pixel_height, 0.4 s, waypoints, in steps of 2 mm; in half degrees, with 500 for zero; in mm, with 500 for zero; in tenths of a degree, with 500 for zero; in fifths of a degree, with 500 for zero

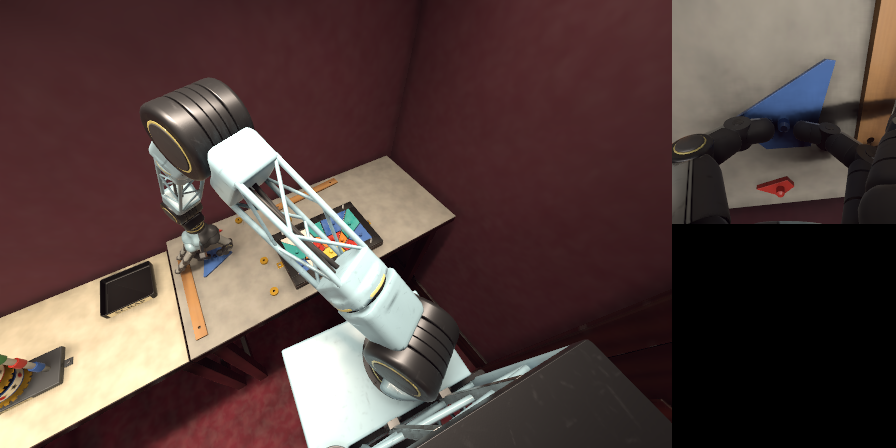R -464 838 504, -3 100 -1, -93 -3 -35, 19, tips 0 -22 158, 30 122 159, 0 20 160, -30 119 162. Base. Head -24 52. Camera 1705, 0 79 62, 100 0 0

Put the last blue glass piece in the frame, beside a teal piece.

R214256431500500500500t500500500i500503497m500500500r500502497 B500500500
